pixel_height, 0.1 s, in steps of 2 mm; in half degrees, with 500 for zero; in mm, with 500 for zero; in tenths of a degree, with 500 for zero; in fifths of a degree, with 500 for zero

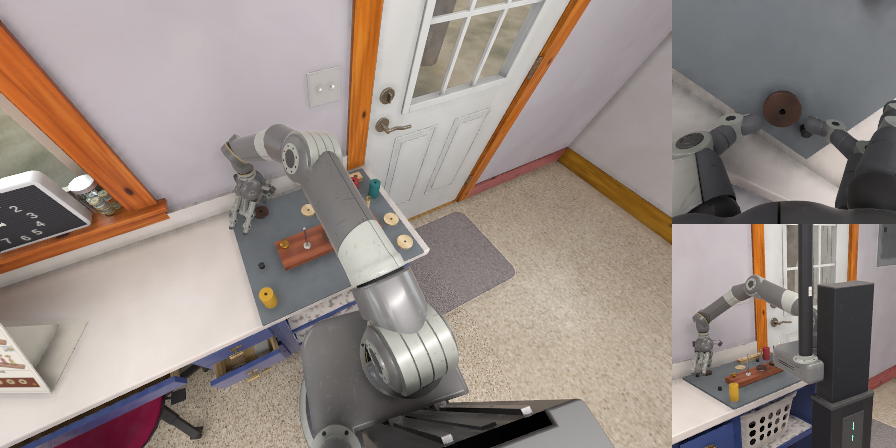R -307 833 651, -1 100 -2, -41 -2 -91, 53, tips 0 -39 162, 30 125 157, 0 37 164, -30 125 157. Base. Head -15 56. Camera 1661, 0 82 57, 100 0 0

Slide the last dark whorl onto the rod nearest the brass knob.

R259207410500500500501t500500500i500500500m500501500r500500500 B500500500 E501500
